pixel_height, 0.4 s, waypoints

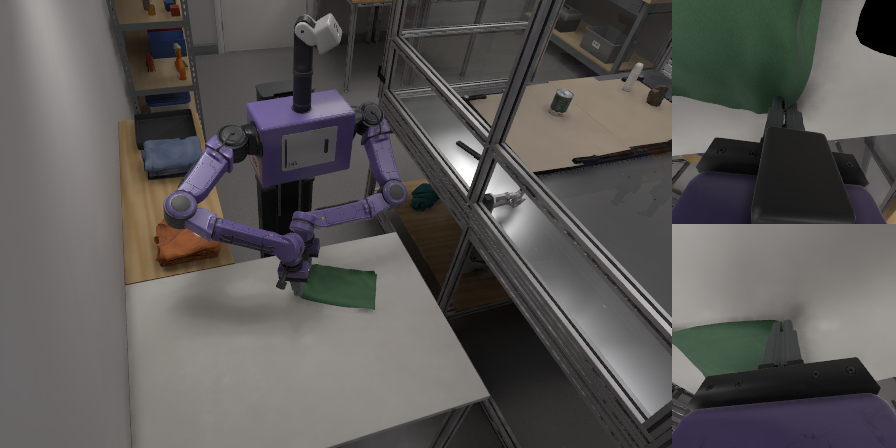R -30 1292 983, 15 99 -3, -98 16 15, 2. L -7 1314 1113, 8 100 -1, -99 8 12, 8. Base. Camera 1329, 5 70 71, 100 -7 0

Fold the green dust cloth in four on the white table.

R297290037500500500503 L307265014500500499497 B500500500
